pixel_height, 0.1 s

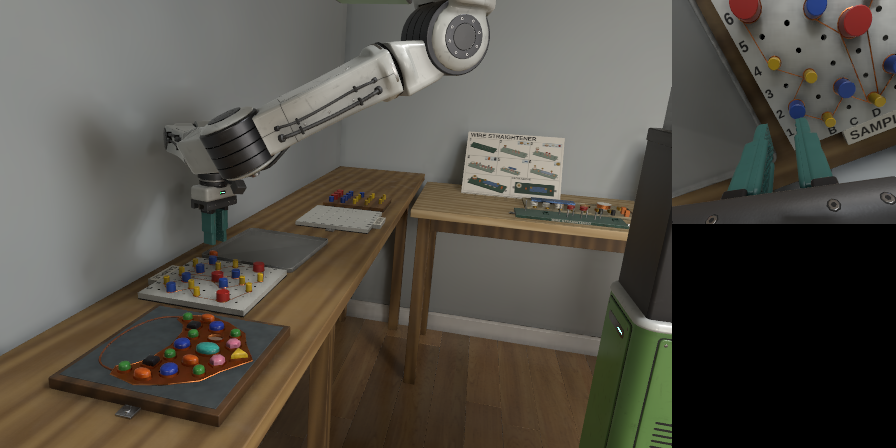R -259 358 1122, 0 100 0, -51 0 -86, 24. Base. Camera 431, 1 27 96, 100 -5 0

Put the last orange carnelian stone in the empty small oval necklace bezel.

R214237058501502501500 B500500500
